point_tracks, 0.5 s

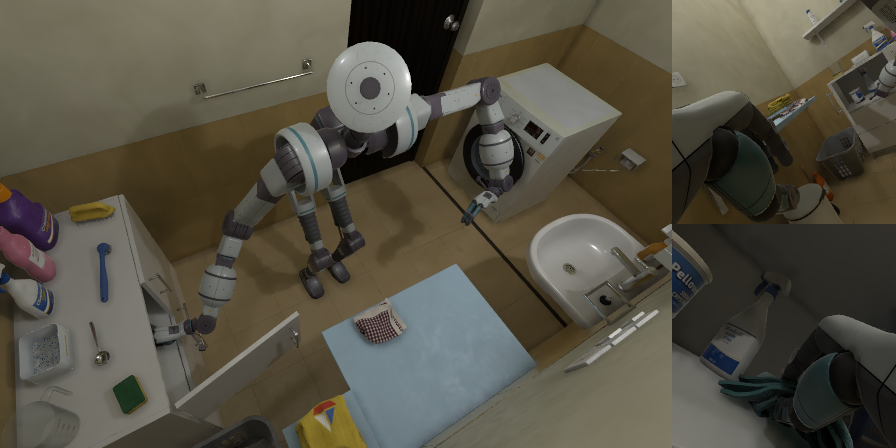R -789 511 1442, -83 49 28, -48 -35 -81, 4, tips 21 46 154, 29 71 155, 5 70 155. L 619 -19 1636, -48 81 33, 45 -9 89, 24, tips 21 -36 153, 30 -80 154, 6 -81 154. Base. Camera 2055, 6 -57 -82
0: (166.2, 333.6, 1.408)
1: (149.0, 345.3, 1.451)
2: (143.7, 344.9, 1.432)
3: (0.021, 0.046, 0.154)
4: (0.029, 0.071, 0.155)
5: (0.005, 0.070, 0.155)
10: (481.0, 197.9, 1.597)
11: (465.7, 218.6, 1.656)
12: (464.6, 219.3, 1.617)
13: (0.021, -0.036, 0.153)
14: (0.030, -0.080, 0.154)
15: (0.006, -0.081, 0.154)
base: (0.000, 0.000, 0.000)

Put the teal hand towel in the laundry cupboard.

0: (167.3, 330.0, 1.397)
1: (146.2, 341.8, 1.426)
2: (142.1, 341.3, 1.410)
3: (0.025, 0.079, 0.141)
4: (0.029, 0.050, 0.147)
5: (0.006, 0.058, 0.150)
14: (0.030, -0.081, 0.154)
